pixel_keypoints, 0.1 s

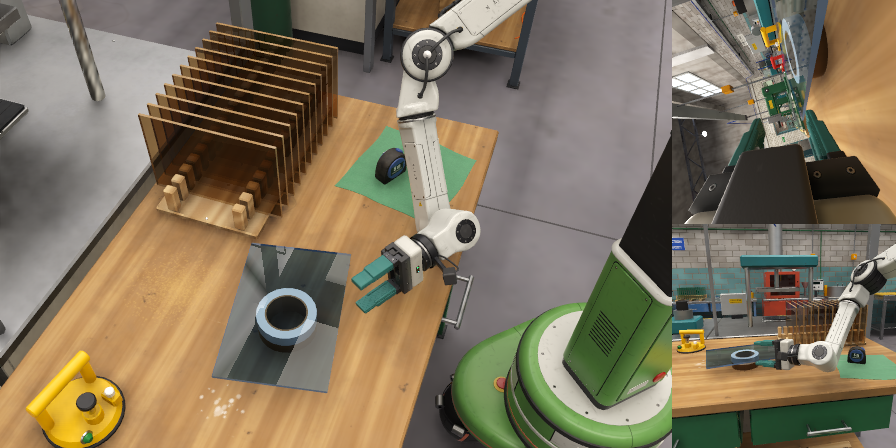R 49 124 1239, -80 51 -33, 13 67 73, 60. Camera 1105, 0 -66 -75

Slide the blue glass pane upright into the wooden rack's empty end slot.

R570561506518594506522633506
